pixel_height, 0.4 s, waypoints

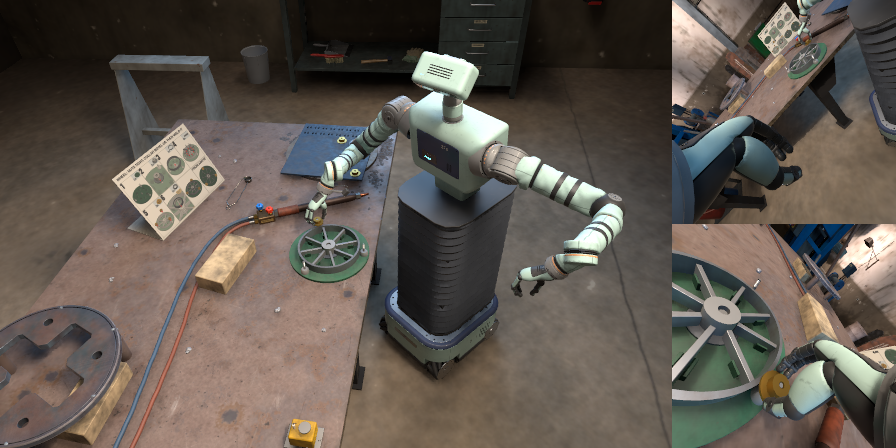R -157 1299 1475, 0 100 -1, -82 0 -57, 36, tips 12 15 104, 20 63 105, 5 63 105. L 452 1119 926, 0 100 0, 98 0 -19, 19, tips 13 -24 104, 18 -56 106, 3 -55 105. Base. Camera 1361, -4 67 74, 100 7 0

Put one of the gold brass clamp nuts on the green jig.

R316219062500488500499t500500500i500501500m500499500 L525291243500501500501t500501500i500500500m500500500 B500500500
